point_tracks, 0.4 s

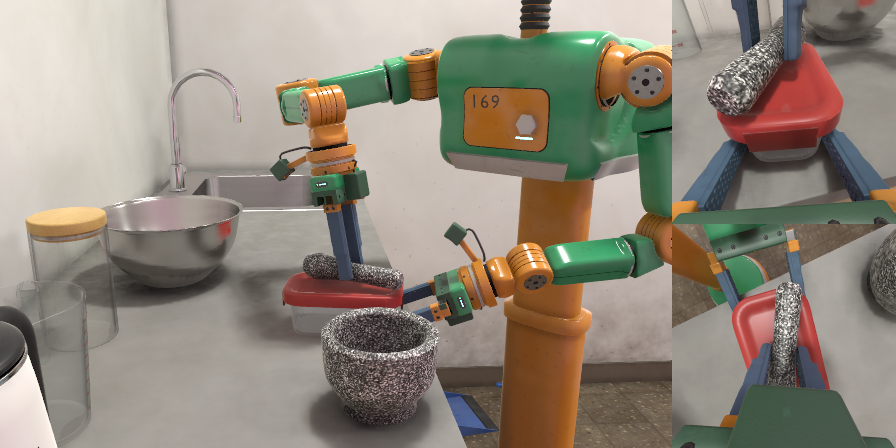R 22 62 855, 17 97 17, -46 23 -86, 27. L 57 138 875, -92 34 20, 11 -26 96, 76. Camera 378, -1 -97 -26
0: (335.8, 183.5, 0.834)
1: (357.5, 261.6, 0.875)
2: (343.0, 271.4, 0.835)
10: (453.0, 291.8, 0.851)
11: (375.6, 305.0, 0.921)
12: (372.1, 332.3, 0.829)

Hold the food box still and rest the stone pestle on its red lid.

0: (336.5, 187.6, 0.836)
1: (353.7, 268.3, 0.865)
2: (347.5, 272.4, 0.848)
10: (453.2, 292.0, 0.851)
11: (375.6, 305.7, 0.919)
12: (372.4, 331.6, 0.831)
